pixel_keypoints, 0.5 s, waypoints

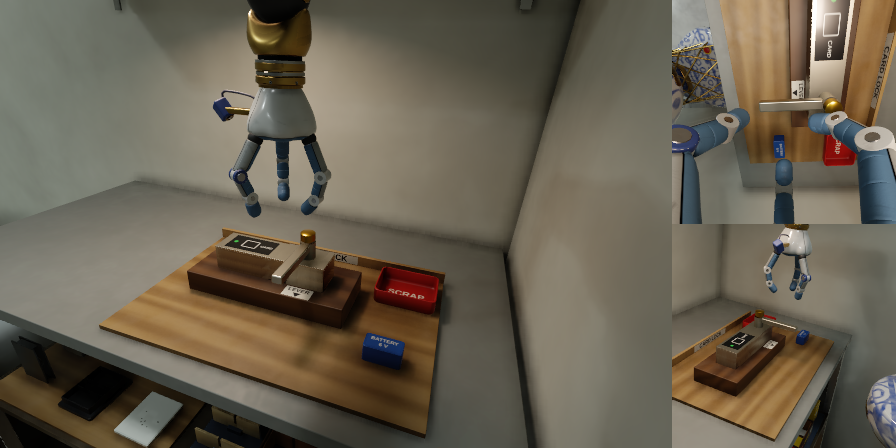R -73 -34 491, -4 90 43, 78 -24 58, 60, tips 0 -44 147, 30 17 147, -30 17 147. Camera 411, 4 -90 -43

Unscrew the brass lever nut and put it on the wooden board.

R458335567439455626481465496t500512500i498499500m502499500
